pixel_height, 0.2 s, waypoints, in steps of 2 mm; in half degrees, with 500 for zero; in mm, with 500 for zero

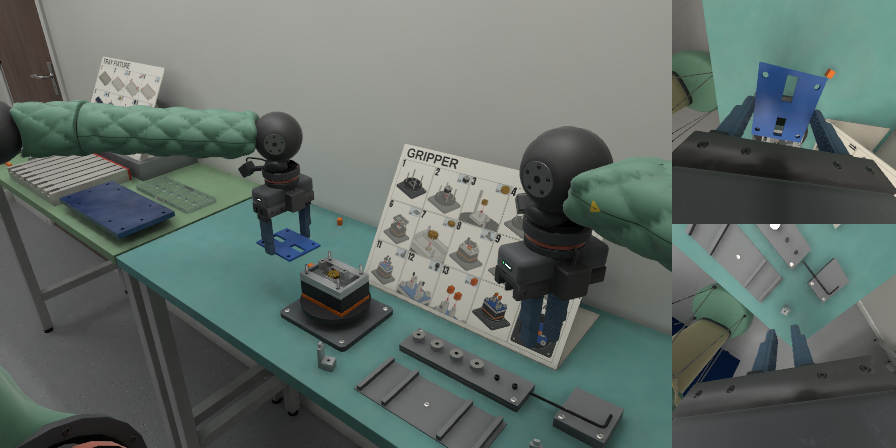R 223 423 511, 0 100 0, 96 0 28, 20. L -120 503 914, -1 100 0, 73 1 69, 77. Camera 1487, -2 46 89, 100 5 0

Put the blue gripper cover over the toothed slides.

R539332532 L307239500500497499490
